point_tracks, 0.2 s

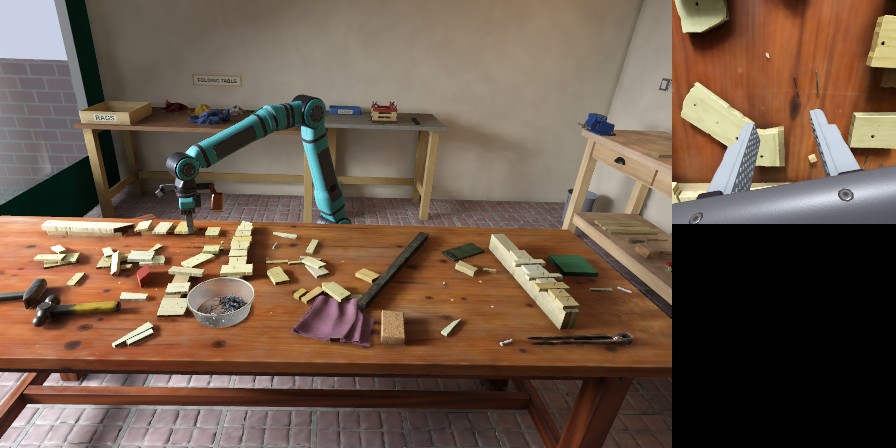R -517 10 1500, -3 90 44, -30 -42 85, 47. Base. Camera 1543, 4 -90 -44
0: (185.5, 194.4, 1.448)
1: (189.6, 229.8, 1.472)
2: (189.5, 221.8, 1.529)
base: (0.000, 0.000, 0.000)

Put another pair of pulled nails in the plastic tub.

0: (184.9, 196.3, 1.478)
1: (189.0, 230.9, 1.503)
2: (188.7, 222.9, 1.559)
